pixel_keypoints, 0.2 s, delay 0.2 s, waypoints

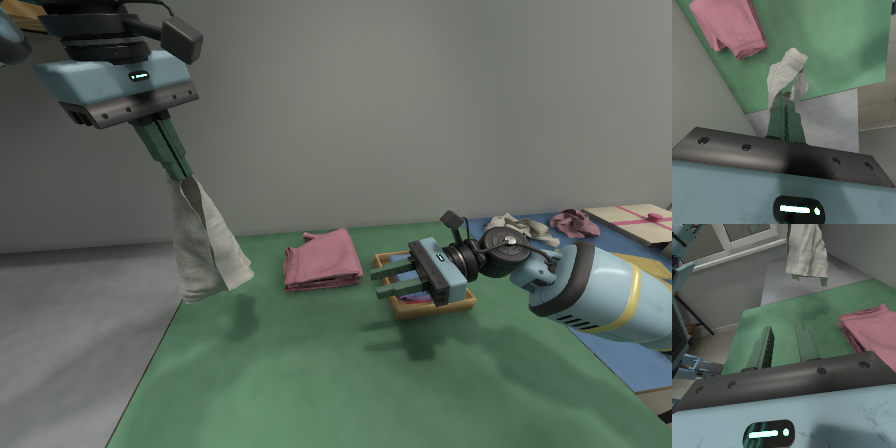R 76 102 390, -97 25 3, -12 -55 82, 30. L -212 -74 300, 3 73 68, -42 62 -66, 2. Base. Head -6 34. Camera 502, 0 -83 -56

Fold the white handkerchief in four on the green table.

R610560500 L312234406362425403375417396 B500499500
